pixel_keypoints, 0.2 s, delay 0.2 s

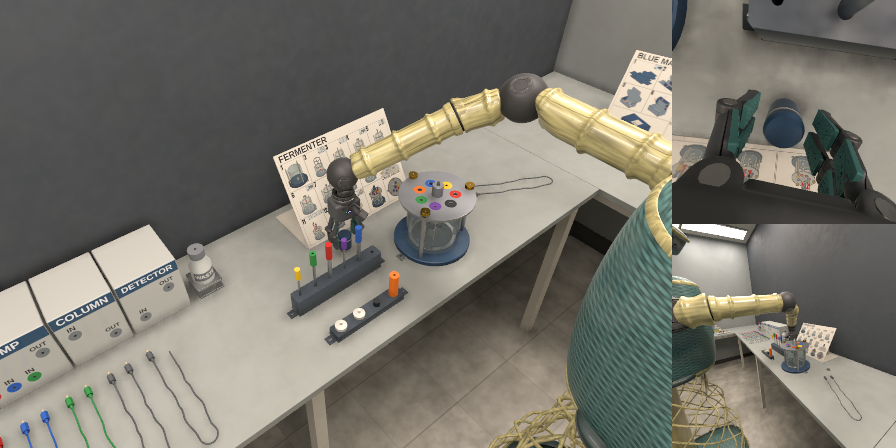R 26 36 1514, 4 73 68, -88 34 -33, 64. Base. Camera 1112, -3 -73 -68

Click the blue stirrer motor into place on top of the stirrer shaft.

R507472501514513497501521505 B500500500
